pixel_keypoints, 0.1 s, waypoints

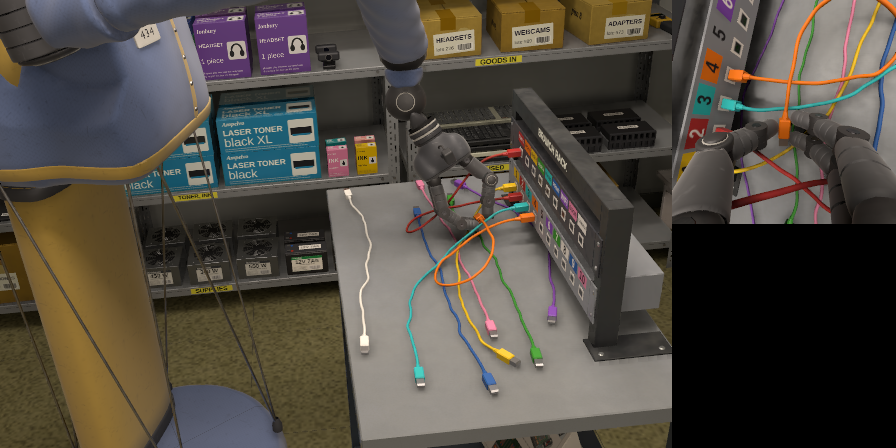R 275 -16 1531, 55 82 16, -84 54 5, 14, tips 0 -19 175, 15 18 177, -15 17 177. Base. Camera 802, -7 -87 -49

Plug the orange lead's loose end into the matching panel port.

R608410496649479496632495496t500498501i500501501m500502501 B500500499
